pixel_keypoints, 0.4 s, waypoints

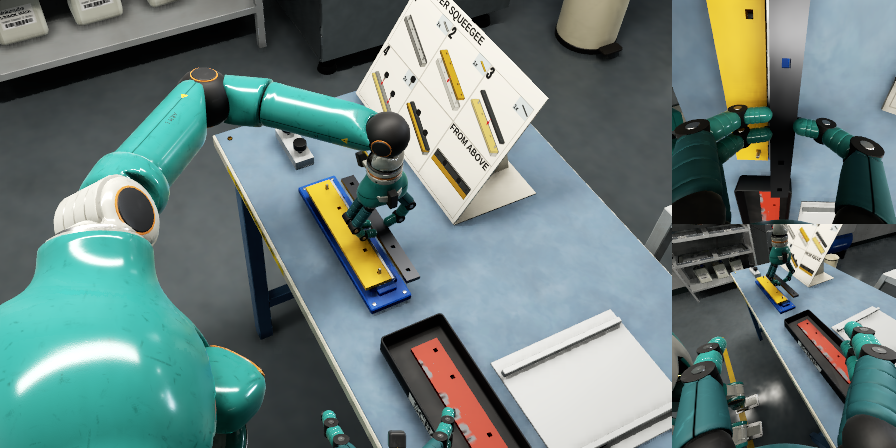R 65 246 932, 4 -40 91, 100 3 -4, 126, tips 0 -75 146, 12 74 147, -12 74 147. L 78 8 1358, -1 63 78, 91 -32 27, 20, tips 0 18 129, 12 -19 130, -12 -19 129. Base. Camera 1120, 1 -63 -77

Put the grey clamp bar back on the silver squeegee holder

R554881500493791500610798500 L521429512525493510512499512t500479486i500518491m500518491 B500500500
